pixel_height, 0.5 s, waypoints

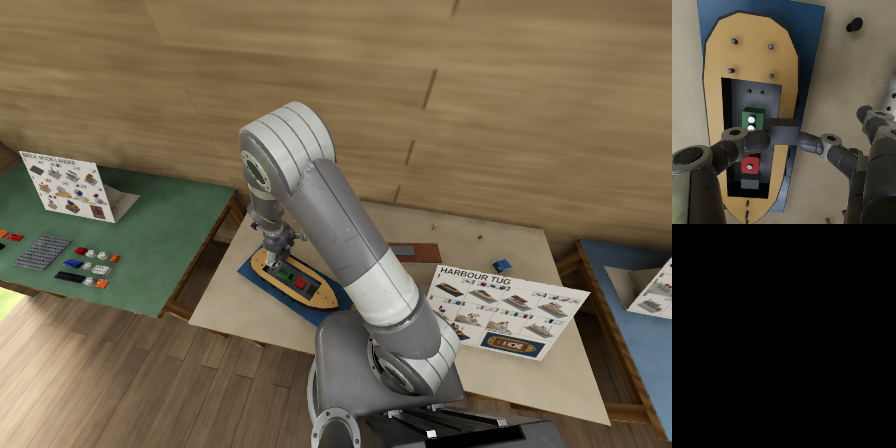R -198 815 430, 1 100 2, 47 -2 88, 28, tips 0 -27 158, 30 95 176, 0 24 161, -30 95 176. Base. Camera 926, 0 82 57, 100 0 0

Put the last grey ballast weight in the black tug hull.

R271260095500508501486t500506497i500501500m500489496r500500500 B500500500
